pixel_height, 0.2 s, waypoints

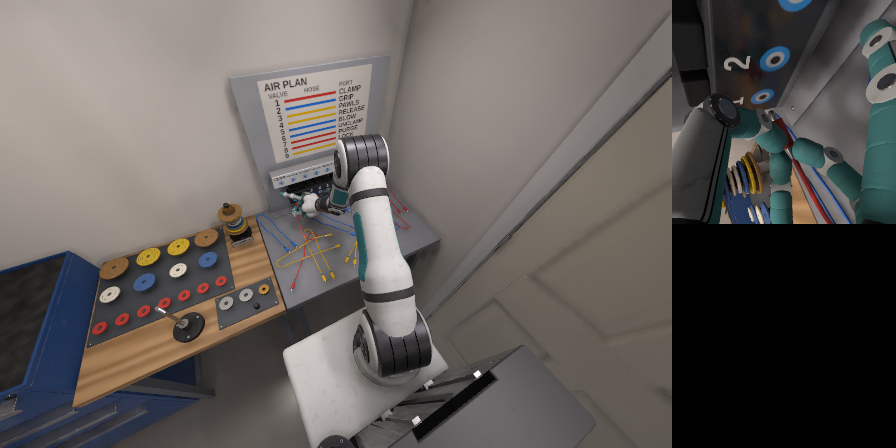R -178 740 728, -74 50 45, -15 53 -83, 10, tips 0 -10 129, 89 -29 145, 10 10 132, -10 9 131, -90 -29 145. Base. Camera 820, 0 77 64, 100 0 0

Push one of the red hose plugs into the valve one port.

R296204082499500501490t500500500i500500500m496499497r504499497l500500500 B500500500
